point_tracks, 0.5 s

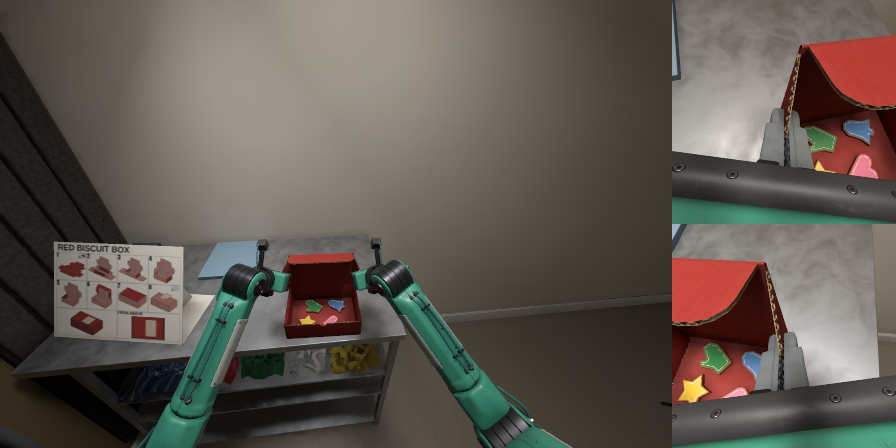R 75 164 721, -27 17 95, 93 -20 30, 2. L -166 168 711, 20 17 96, 96 17 -23, 2. Base. Camera 1539, 0 -85 -52
0: (374.6, 276.0, 0.607)
1: (355.1, 274.8, 0.718)
2: (361.4, 272.9, 0.724)
10: (263.3, 278.4, 0.595)
11: (285.8, 276.6, 0.708)
12: (279.4, 275.0, 0.713)
base: (0.000, 0.000, 0.000)

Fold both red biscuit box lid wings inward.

0: (358.1, 284.2, 0.596)
1: (350.3, 277.0, 0.716)
2: (356.7, 277.0, 0.716)
10: (280.6, 286.4, 0.586)
11: (290.9, 278.4, 0.706)
12: (284.3, 278.7, 0.705)
